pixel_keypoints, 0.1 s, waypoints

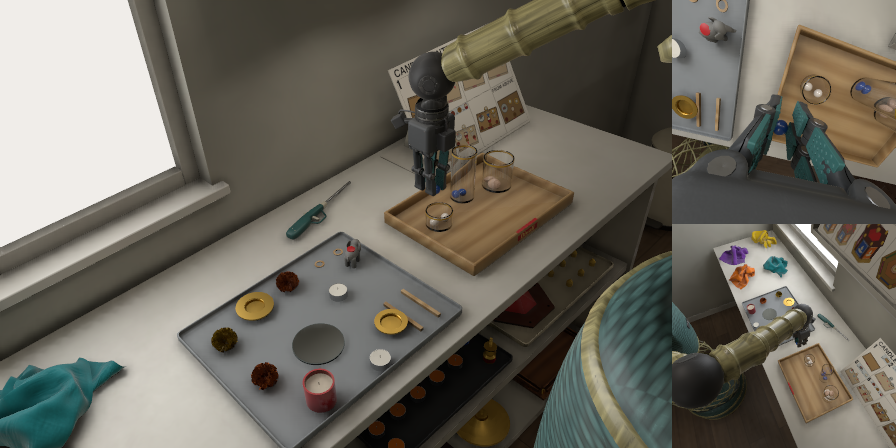R 195 -89 1247, 8 79 60, 75 -44 48, 18. Base. Camera 876, -8 -79 -61

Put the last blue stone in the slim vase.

R609319555603398554613389550 B500500500
